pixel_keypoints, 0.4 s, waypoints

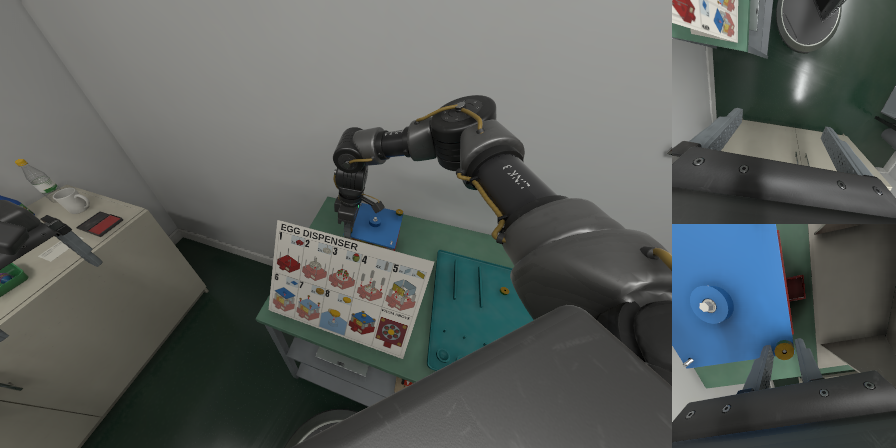R 42 15 790, 0 69 73, -28 70 -66, 31. L -403 94 342, 0 69 73, -39 67 -63, 110. Base. Camera 753, 0 -69 -73

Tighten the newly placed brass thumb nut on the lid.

R514464500507498497517513504 L127515500 B500500500
